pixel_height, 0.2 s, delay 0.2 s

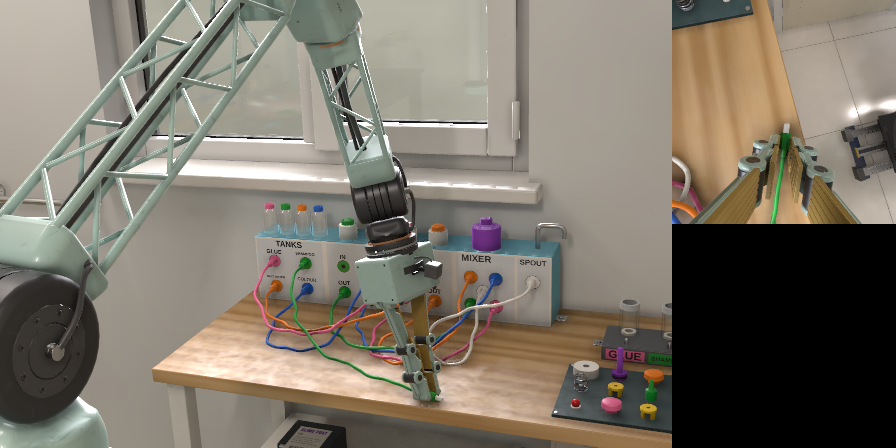R 111 734 1420, 18 97 -17, -70 0 -72, 13. Camera 761, -2 29 96, 100 6 0

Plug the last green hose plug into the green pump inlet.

R422368054501498501487
